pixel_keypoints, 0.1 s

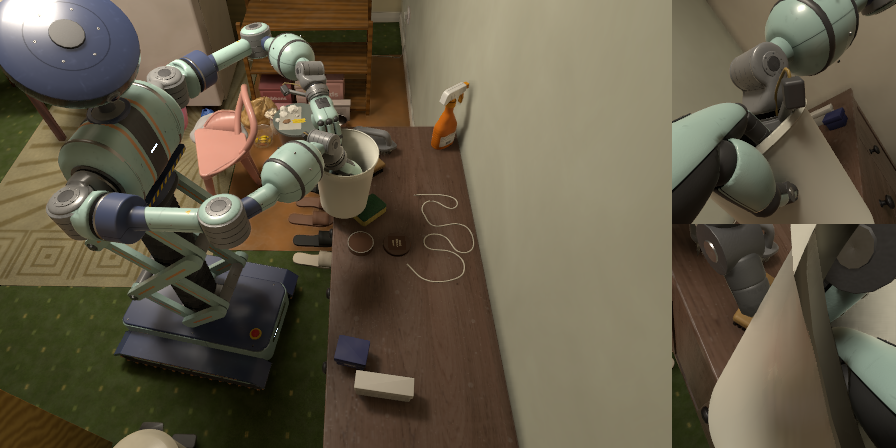R 14 -95 1257, -18 72 67, 84 -24 49, 73, tips 16 4 124, 21 93 126, 4 91 126, -13 87 122. L -24 -209 1205, 16 88 44, -29 -39 88, 0, tips 15 -40 123, 22 -57 124, 4 -50 125, -13 -51 122. Camera 1043, -3 -60 -80

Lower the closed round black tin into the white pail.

R512398500489454498518444502t500493500i500505500m500505500r500506500 L482321500489385499491387499t499482492i499509497m501510495r501503499
